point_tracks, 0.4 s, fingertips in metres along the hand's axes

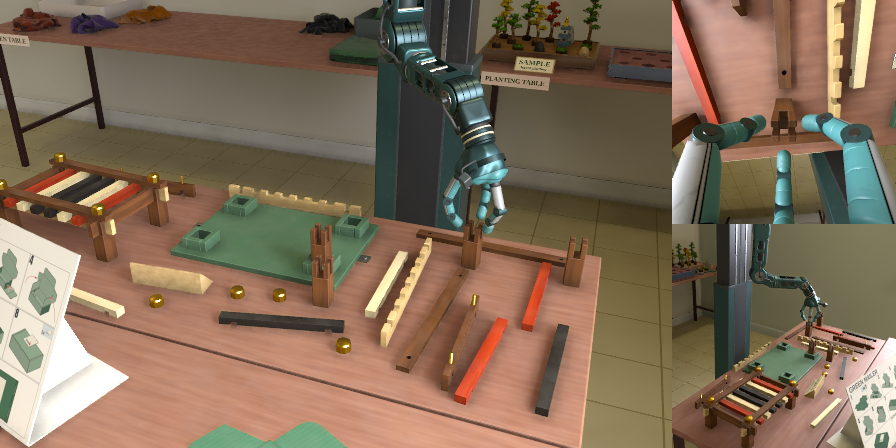R 273 -9 1323, 0 88 47, -51 -41 76, 49, tips 0 -33 152, 29 17 152, -29 17 152. Base. Camera 1466, 0 -88 -47
0: (480.5, 161.9, 1.266)
1: (486.6, 225.8, 1.297)
2: (462.8, 211.6, 1.349)
3 thumb: (0.000, -0.033, 0.152)
4 index: (0.029, 0.017, 0.152)
5 middle: (-0.029, 0.017, 0.152)
base: (0.000, 0.000, 0.000)

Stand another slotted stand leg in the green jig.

0: (477.8, 186.1, 1.290)
1: (483.8, 248.4, 1.320)
2: (460.7, 233.6, 1.373)
4 index: (0.029, 0.016, 0.152)
